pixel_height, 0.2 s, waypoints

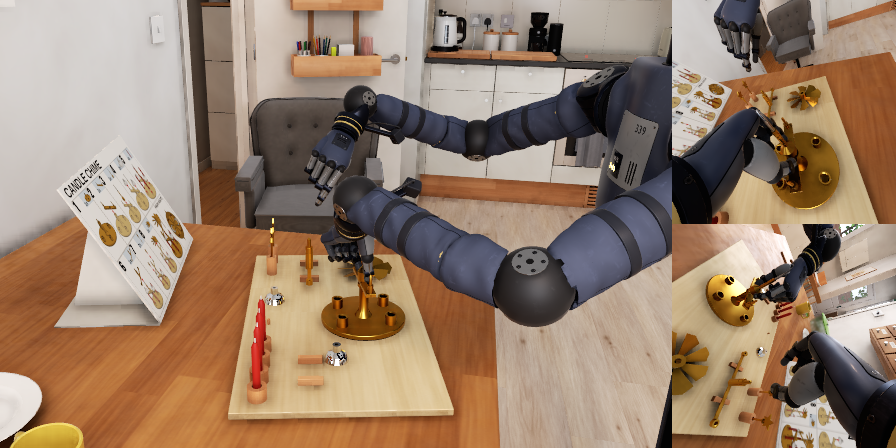R -26 406 1255, -43 90 -3, -10 -8 -99, 19, tips 15 23 124, 16 70 125, 7 43 75, -10 40 66, -21 39 59. L 53 479 1054, 23 96 15, 37 6 -93, 16, tips 14 -25 124, 15 -69 126, 7 -44 67, -10 -41 59, -22 -40 54. Base. Camera 592, 0 35 94, 100 -1 0

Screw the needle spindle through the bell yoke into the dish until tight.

R320196186500500500501t500500500i500500500m500500500r500500500l500500500 L363269113501459499501t501501501m500500502r500501505l501501504 B500500500
